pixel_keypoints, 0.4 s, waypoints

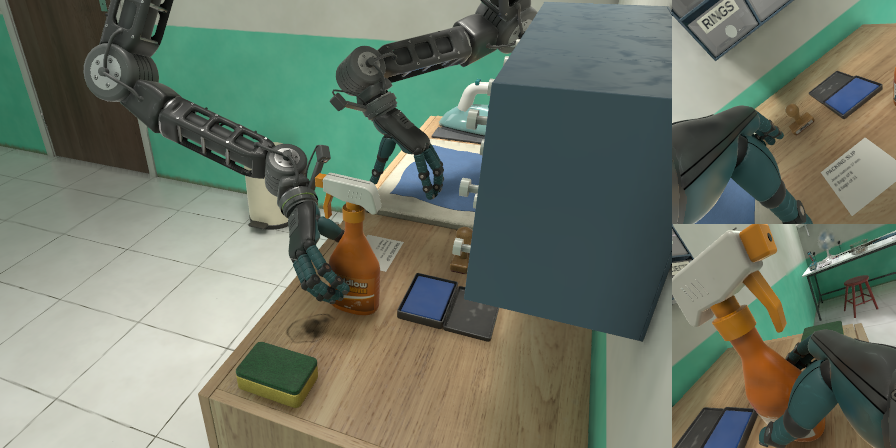R 25 74 826, 76 65 -2, -42 47 -78, 79, tips 15 0 124, 21 93 126, 4 94 125, -12 94 121. L 125 -73 992, 0 88 48, -85 -25 46, 96, tips 15 12 123, 21 -106 124, 4 -106 125, -13 -107 122. Camera 550, -2 -86 -51

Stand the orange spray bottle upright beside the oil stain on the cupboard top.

R442475499512526500487575500t500500500i500500500m500500500r500500500 L569348500538431500594451500
